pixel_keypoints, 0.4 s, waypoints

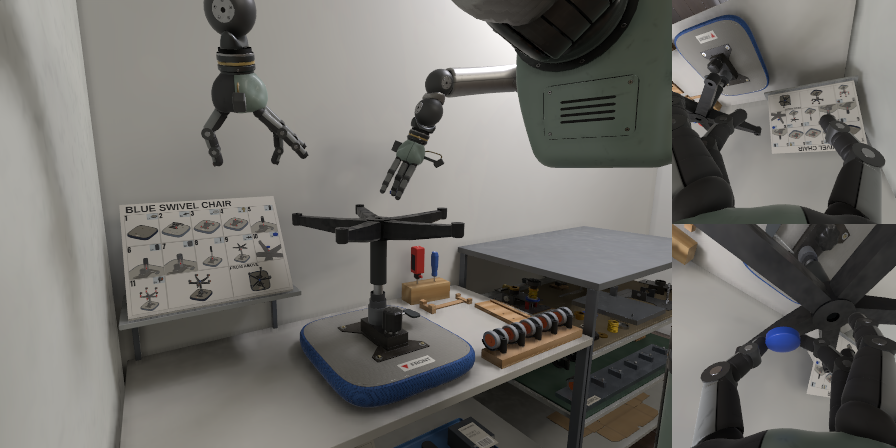R 178 -102 1070, -34 90 28, -33 17 -93, 33, tips 0 -27 145, 23 78 145, 0 24 147, -23 77 145. L -165 -124 666, -2 86 52, -99 6 -14, 86, tips 0 52 145, 23 -103 129, 0 -51 147, -23 -103 129. Base. Camera 568, -2 -99 -17

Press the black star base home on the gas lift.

R561400448543458438542460447t500510497i500500500m500484495r500500500 L402297499382400500437397499t500500500i500500500m500500500r500500500
